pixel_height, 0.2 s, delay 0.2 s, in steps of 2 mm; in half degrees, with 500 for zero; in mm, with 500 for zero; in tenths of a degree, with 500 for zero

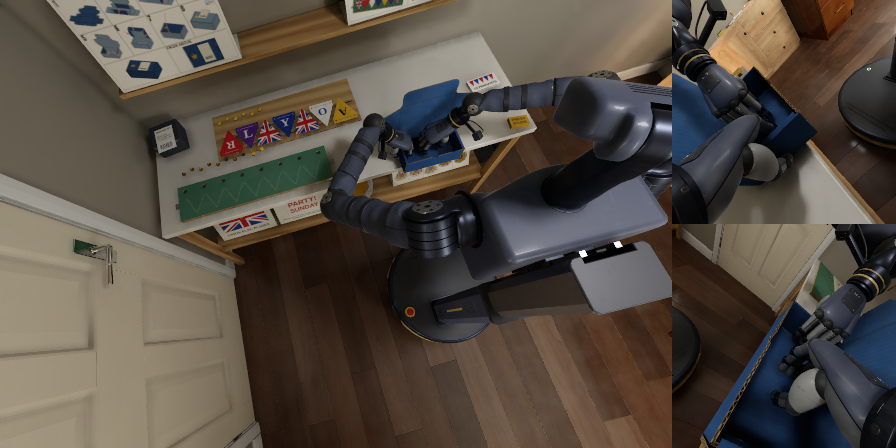R 266 1039 638, 0 100 0, -97 0 -25, 30, tips 15 25 125, 21 70 126, 4 70 125, -13 70 121, -27 72 109. L 139 1037 611, -3 100 0, -100 -3 -6, 4, tips 16 -44 122, 21 -64 125, 4 -63 123, -12 -60 121, -27 -64 109. Base. Camera 1806, -10 94 32, 99 10 0

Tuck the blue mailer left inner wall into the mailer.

R432145392499500500536t501477499i501523499m500515500r500514501l500513500 L399156384500497491496t499490496i500507499m500501500r500500500l500500500 B500500500
